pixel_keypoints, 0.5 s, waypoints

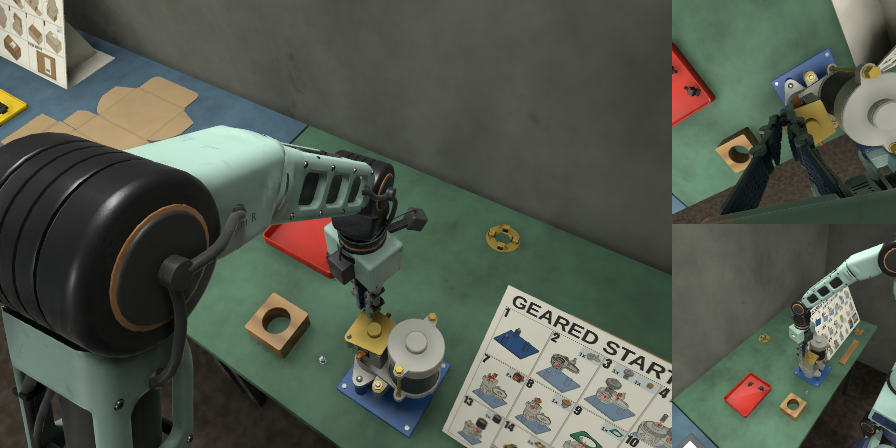R 51 125 776, 9 61 79, 64 57 -52, 10. Base. Camera 1719, -10 -61 -79

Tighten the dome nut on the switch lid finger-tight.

R527554500535607499528626502 B500500500
